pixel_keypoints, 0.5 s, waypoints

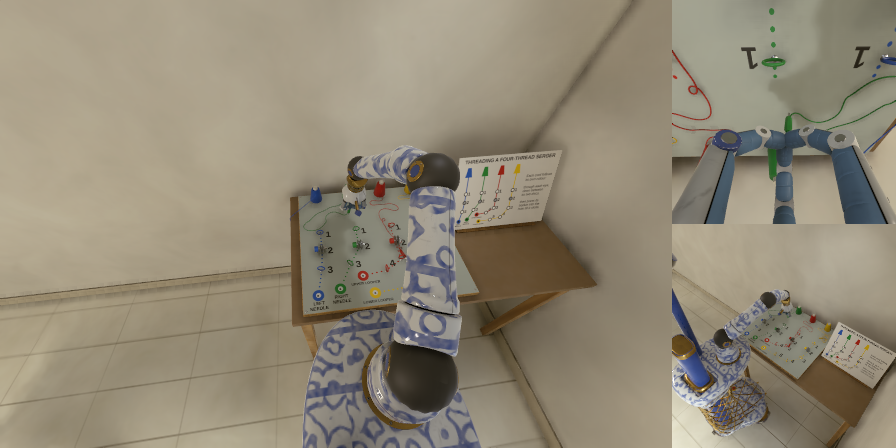R 63 -72 991, -4 41 91, -92 -38 13, 0, tips 0 -6 135, 7 4 135, -6 4 136. Base. Head -6 51. Camera 1595, 0 -62 -78

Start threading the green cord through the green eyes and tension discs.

R521457496521482496514477497t500507495i491494494m510494493 B500500500 E501500
